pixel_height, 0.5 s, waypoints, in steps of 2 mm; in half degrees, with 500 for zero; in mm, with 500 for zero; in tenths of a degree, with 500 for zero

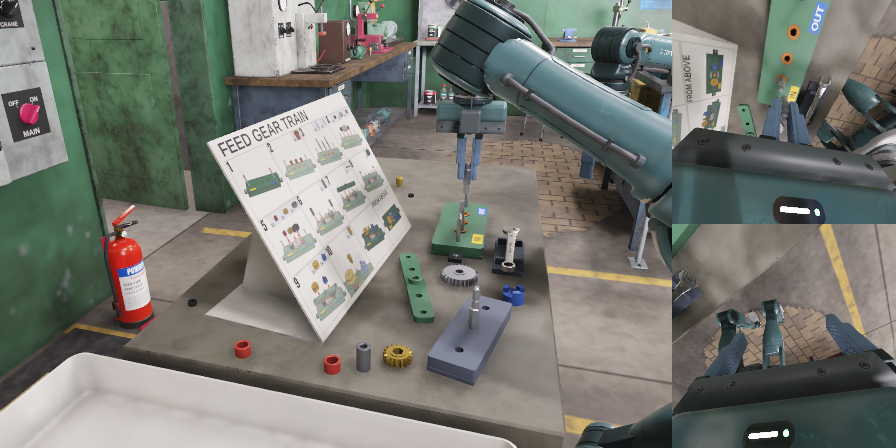R 478 286 941, 0 100 0, 61 0 79, 110. L 224 277 876, 1 100 -1, 96 -1 -28, 10. Base. Camera 1274, -1 39 92, 100 2 0

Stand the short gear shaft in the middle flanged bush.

R594162494500500500500 L463195468501501501490 B500500500
